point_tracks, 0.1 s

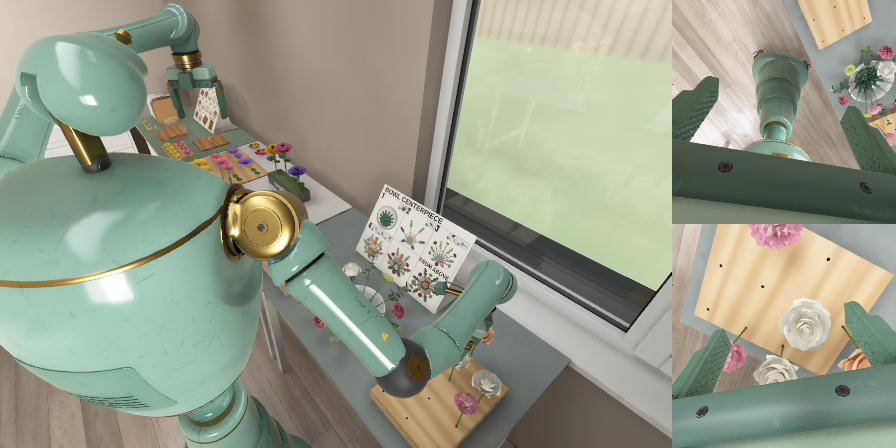R 284 285 844, -19 79 58, 26 -53 81, 102. L -361 -298 942, 3 80 60, 99 4 -10, 110. Base. Camera 1816, -3 -79 -61
0: (473.4, 308.5, 0.774)
1: (452.6, 362.0, 0.795)
2: (452.1, 321.3, 0.893)
10: (188.6, 65.3, 0.869)
11: (224.5, 112.8, 0.935)
12: (178.7, 112.7, 0.948)
base: (0.000, 0.000, 0.000)

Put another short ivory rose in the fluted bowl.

0: (496.5, 326.0, 0.749)
1: (475.5, 380.8, 0.771)
2: (468.2, 335.1, 0.869)
10: (188.7, 65.3, 0.869)
11: (224.6, 112.9, 0.935)
12: (178.7, 112.7, 0.948)
